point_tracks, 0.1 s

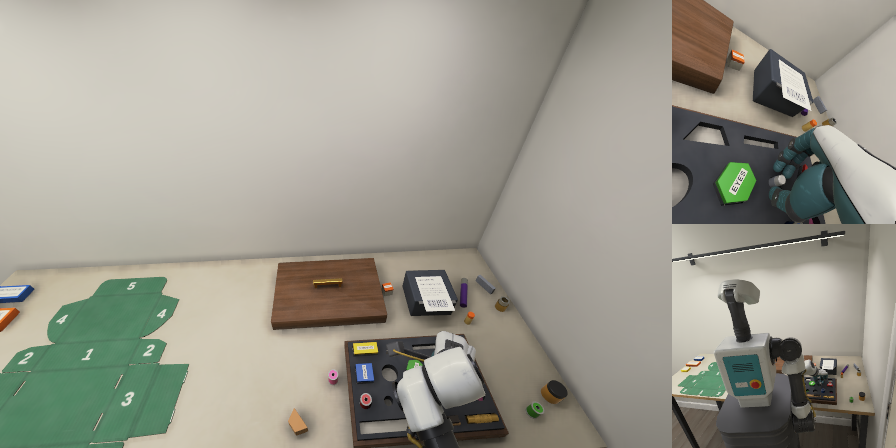R 239 325 631, 10 77 63, 44 -60 67, 17, tips 15 31 124, 23 62 125, 6 62 126, -10 41 61, -22 40 56. Base. Camera 706, 0 -77 -63
0: (447.2, 337.7, 0.556)
1: (437.6, 372.1, 0.619)
2: (440.5, 357.1, 0.644)
3: (0.015, 0.031, 0.124)
4: (0.023, 0.062, 0.125)
5: (0.006, 0.062, 0.126)
6: (-0.010, 0.041, 0.061)
7: (-0.022, 0.040, 0.056)
base: (0.000, 0.000, 0.000)

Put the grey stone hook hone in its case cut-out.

0: (447.2, 337.6, 0.556)
1: (437.6, 372.1, 0.619)
2: (440.5, 357.0, 0.643)
4: (0.023, 0.063, 0.125)
5: (0.006, 0.063, 0.126)
6: (-0.010, 0.041, 0.065)
7: (-0.022, 0.040, 0.059)
